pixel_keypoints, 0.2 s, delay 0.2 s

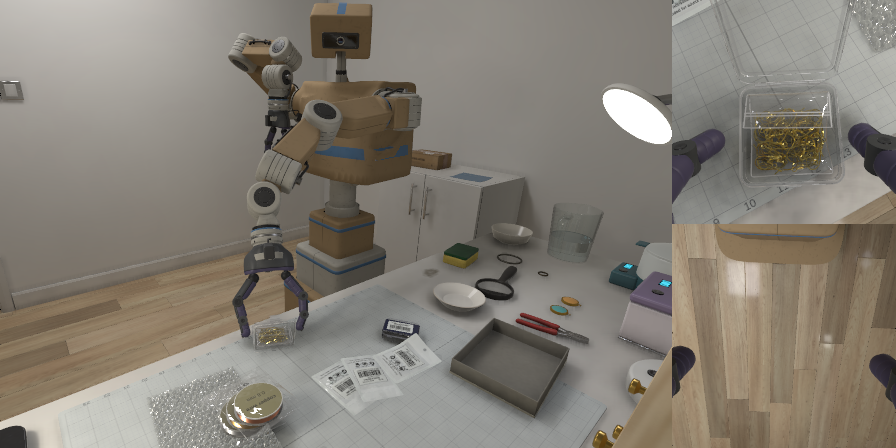R -171 -191 1150, -3 94 33, 64 27 -72, 114, tips 0 -66 146, 0 64 147. L -113 184 690, 12 96 -24, -97 6 -24, 80, tips 0 50 146, 0 -46 147. Camera 428, 3 -95 -32

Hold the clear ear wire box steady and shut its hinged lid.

R442343500432400497454409504t500505500i500494500 L432558503407661502466650505t500503500i500494500
